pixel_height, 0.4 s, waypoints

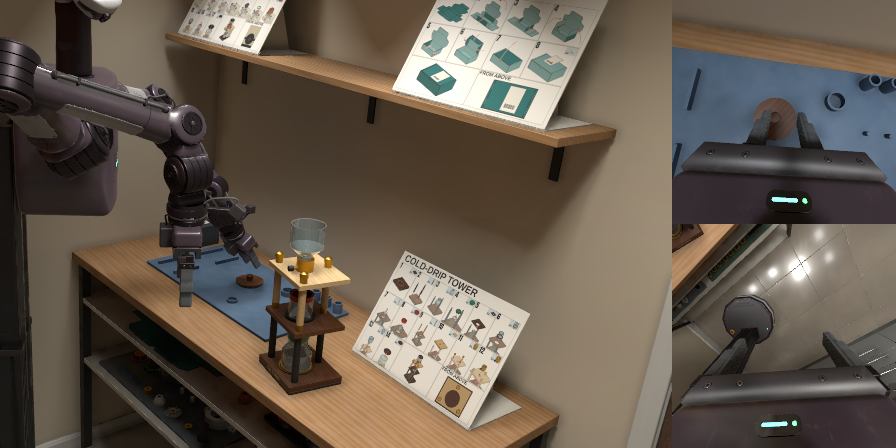R -213 581 1251, 0 100 0, 22 0 -98, 110. L -167 904 2161, 40 82 40, 71 0 -70, 37. Base. Camera 997, 3 33 94, 100 -10 0

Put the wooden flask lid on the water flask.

R183284416500500500500 L249265069500497500500 B500500500
